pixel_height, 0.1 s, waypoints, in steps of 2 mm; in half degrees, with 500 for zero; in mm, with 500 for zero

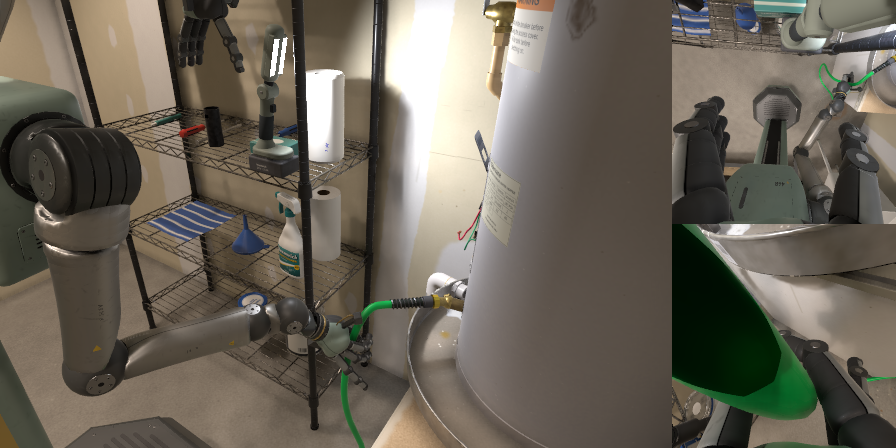R 66 759 769, 70 66 27, 12 27 -96, 0, tips 0 3 143, 23 -19 135, 0 12 149, -23 84 143. L -264 142 990, 0 100 0, 83 0 -55, 126, tips 0 76 145, 23 -74 147, 0 -74 147, -23 -74 147. Camera 1355, 0 48 88, 100 0 0

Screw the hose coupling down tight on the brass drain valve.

R355336300499500500500t500523482i500499500m500467483r500498501 L212061606500500500500
